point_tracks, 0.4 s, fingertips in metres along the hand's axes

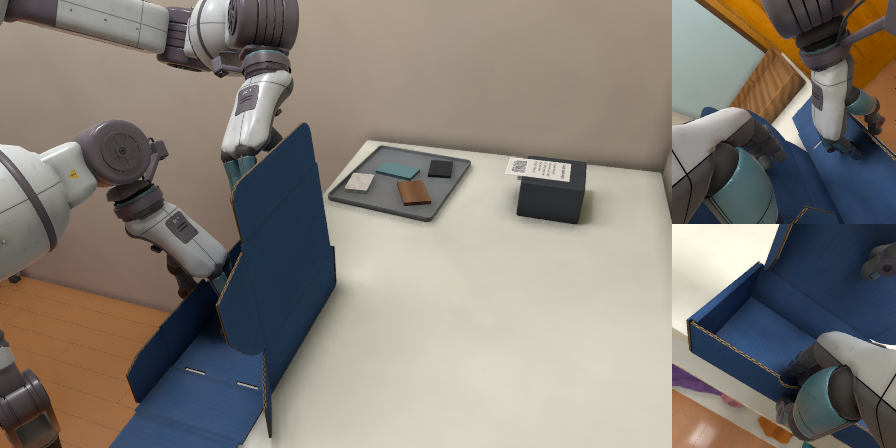R -214 117 833, -18 79 59, 91 36 -20, 42, tips 26 66 146, 30 130 153, 5 128 153. L -76 -29 768, 37 84 40, 34 -52 78, 93, tips 22 0 153, 30 -113 155, 6 -114 155. Base. Camera 1370, -5 -85 -53
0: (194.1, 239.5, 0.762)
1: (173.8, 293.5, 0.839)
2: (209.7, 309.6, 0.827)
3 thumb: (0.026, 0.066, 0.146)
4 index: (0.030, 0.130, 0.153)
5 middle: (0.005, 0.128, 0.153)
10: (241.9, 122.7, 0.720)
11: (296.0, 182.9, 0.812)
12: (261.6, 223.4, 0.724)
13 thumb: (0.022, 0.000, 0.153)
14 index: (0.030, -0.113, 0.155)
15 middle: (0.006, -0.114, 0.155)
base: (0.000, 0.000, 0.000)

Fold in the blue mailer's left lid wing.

0: (198.8, 250.0, 0.770)
1: (174.5, 299.3, 0.847)
2: (208.7, 316.6, 0.838)
3 thumb: (0.026, 0.069, 0.145)
5 middle: (0.013, 0.128, 0.155)
10: (246.4, 123.1, 0.724)
11: (296.8, 187.0, 0.808)
12: (268.3, 219.9, 0.734)
13 thumb: (0.023, -0.008, 0.154)
